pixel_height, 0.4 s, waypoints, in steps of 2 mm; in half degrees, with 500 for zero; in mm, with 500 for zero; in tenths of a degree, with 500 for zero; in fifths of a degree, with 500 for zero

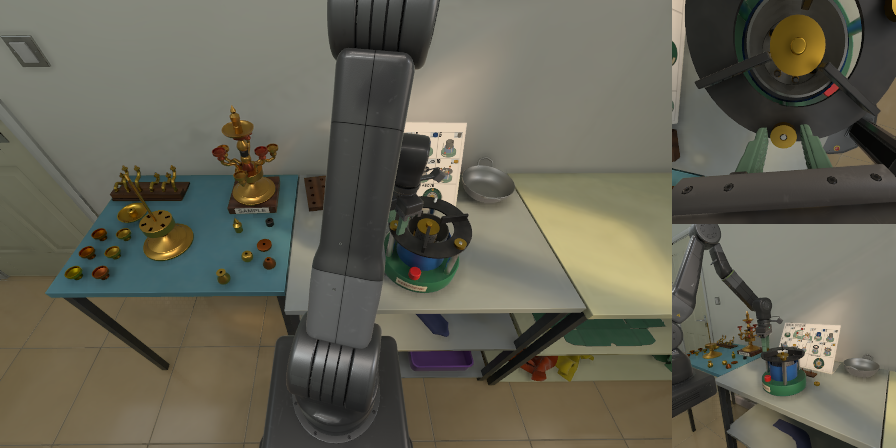R 159 602 539, 0 100 0, 39 0 -92, 38. Base. Head 0 48. Camera 1575, 0 74 67, 100 0 0

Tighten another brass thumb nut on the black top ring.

R395223486500404500500 B500500500
